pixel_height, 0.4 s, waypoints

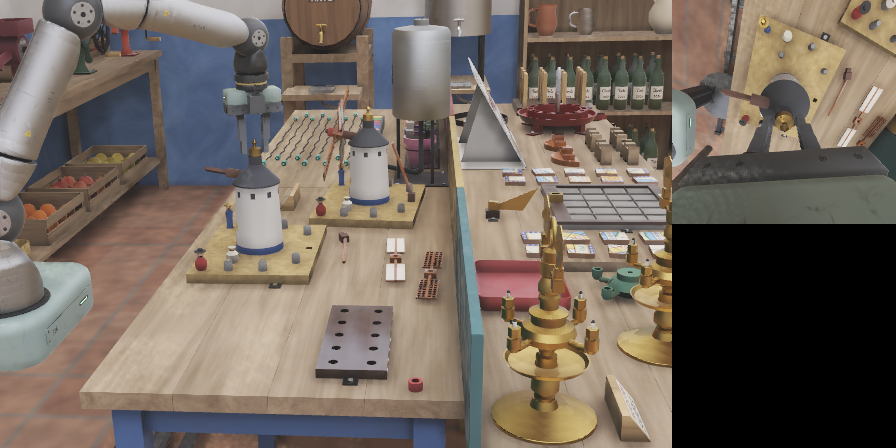R -179 407 1798, -1 100 0, 95 1 31, 34. Base. Camera 647, -1 31 95, 100 3 0

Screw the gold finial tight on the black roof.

R253146240500500500466 B500500500
